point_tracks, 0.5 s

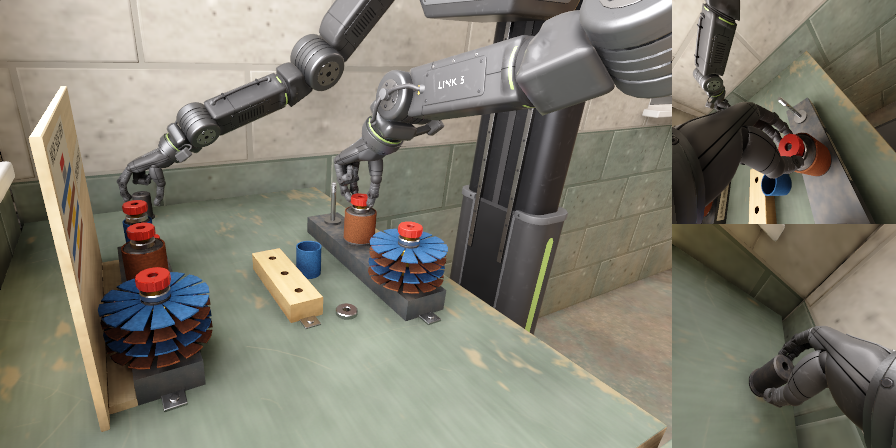R -412 -55 895, -22 90 37, -97 -17 -17, 47, tips 13 10 104, 20 68 105, 5 69 105, -8 34 56, -18 33 51. L 41 -46 726, -4 92 39, 64 32 -70, 26, tips 17 -18 105, 21 -59 106, 4 -56 105, -8 -36 47, -18 -35 42. Base. Camera 358, 4 -92 -39
0: (144.4, 142.4, 0.851)
1: (157.6, 200.1, 0.900)
2: (124.9, 194.5, 0.889)
3: (0.013, 0.010, 0.104)
4: (0.020, 0.068, 0.105)
5: (0.005, 0.069, 0.105)
6: (-0.008, 0.034, 0.056)
7: (-0.018, 0.033, 0.051)
10: (363.3, 126.2, 0.679)
11: (368.2, 200.2, 0.709)
12: (350.0, 192.8, 0.742)
13: (0.017, -0.018, 0.105)
14: (0.021, -0.059, 0.106)
15: (0.004, -0.056, 0.105)
16: (-0.008, -0.036, 0.047)
17: (-0.018, -0.035, 0.042)
base: (0.000, 0.000, 0.000)

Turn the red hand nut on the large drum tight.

0: (144.7, 142.2, 0.851)
1: (154.1, 199.2, 0.899)
2: (129.0, 194.9, 0.891)
3: (0.013, 0.017, 0.104)
4: (0.020, 0.059, 0.105)
5: (0.005, 0.060, 0.105)
6: (-0.009, 0.034, 0.056)
10: (363.9, 125.7, 0.681)
11: (371.7, 200.9, 0.705)
12: (348.0, 191.1, 0.749)
13: (0.015, -0.009, 0.105)
14: (0.020, -0.067, 0.106)
15: (0.005, -0.067, 0.105)
16: (-0.008, -0.034, 0.049)
17: (-0.018, -0.034, 0.045)
